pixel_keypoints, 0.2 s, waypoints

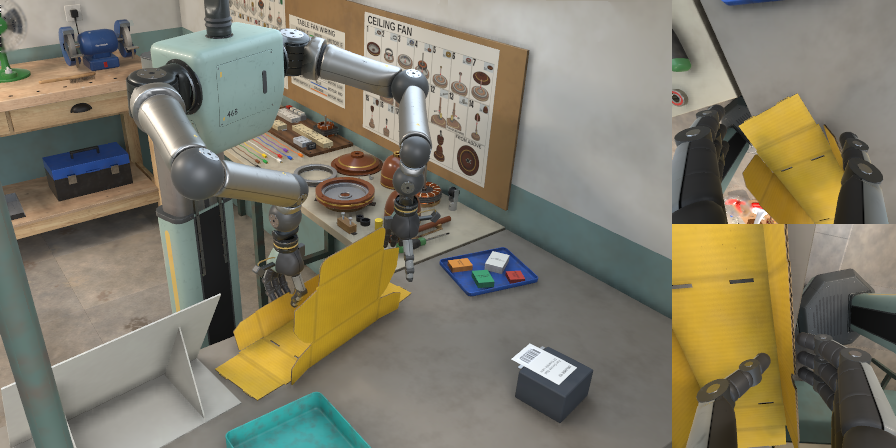R -122 182 1664, -2 87 50, -73 -35 58, 30, tips 0 -25 145, 23 23 146, 0 23 146, -23 23 147. L 171 89 1747, -2 83 55, 21 54 -81, 126, tips 0 76 145, 23 -74 147, 0 -74 147, -23 -74 147. Base. Camera 1834, 0 -87 -48

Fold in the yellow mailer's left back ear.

R451546502458611503446601500t500501500i500500501m500500501r500501500 L567492501572572503557527499t500500500m500500499r500500501 B500500500
